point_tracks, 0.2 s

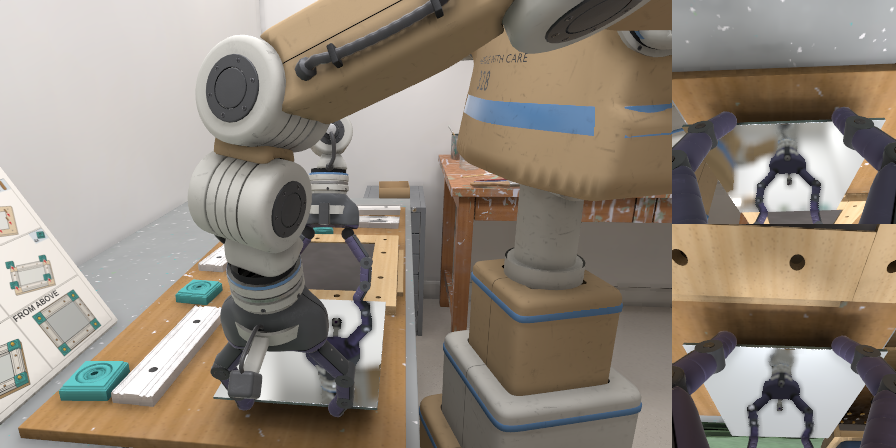R -13 102 706, -1 100 2, 99 2 -14, 76, tips 0 -46 146, 0 46 147. L -46 176 472, 6 82 56, -99 -2 13, 76, tips 0 47 146, 0 -46 147. Base. Camera 374, -3 -95 -30
0: (327.2, 211.1, 0.703)
1: (294.6, 290.5, 0.712)
2: (358.1, 292.9, 0.699)
3: (0.000, -0.046, 0.146)
4: (0.000, 0.046, 0.147)
10: (272.5, 313.3, 0.404)
11: (242.4, 396.6, 0.478)
12: (336.6, 403.0, 0.465)
13: (0.000, 0.047, 0.146)
14: (0.000, -0.046, 0.147)
base: (0.000, 0.000, 0.000)

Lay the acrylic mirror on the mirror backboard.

0: (327.2, 197.8, 0.713)
1: (294.8, 276.3, 0.721)
2: (357.9, 278.4, 0.707)
10: (274.4, 286.1, 0.421)
11: (245.8, 369.6, 0.496)
12: (336.5, 375.4, 0.482)
13: (0.000, 0.046, 0.145)
